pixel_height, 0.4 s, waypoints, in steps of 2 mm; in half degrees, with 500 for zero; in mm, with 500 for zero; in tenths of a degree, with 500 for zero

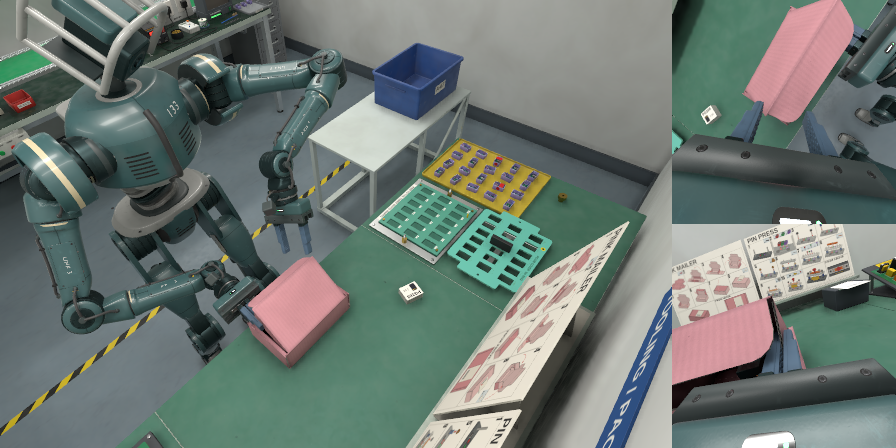R -226 867 479, 70 -4 -72, -71 7 -70, 2. L -142 782 632, 14 87 -48, -88 33 34, 56. Base. Camera 1755, -4 74 67, 100 6 0

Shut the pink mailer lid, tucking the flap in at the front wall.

R260322444500500500498 L282269484549537499500 B500500500
